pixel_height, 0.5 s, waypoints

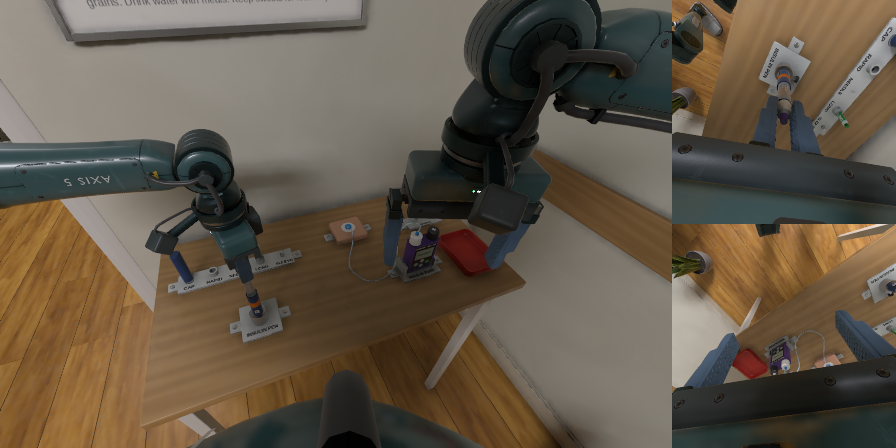R 123 245 217, 0 100 0, -100 0 3, 110. L -157 380 300, 0 100 0, -56 0 83, 15. Base. Camera 546, 0 67 74, 100 0 0

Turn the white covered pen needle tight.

R441253301 L243270166500501499512 B500500500
